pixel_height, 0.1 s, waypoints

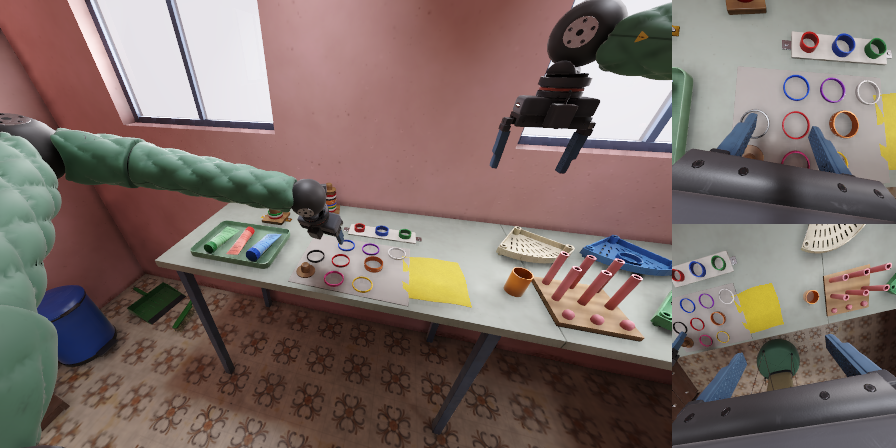R 389 169 481, 0 100 0, 97 0 -25, 110. L -23 439 602, 21 87 45, 91 0 -42, 72. Base. Camera 543, 0 55 84, 100 0 0

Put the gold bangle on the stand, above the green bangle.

R527163374500500500500 L356257091500506500500 B500500499
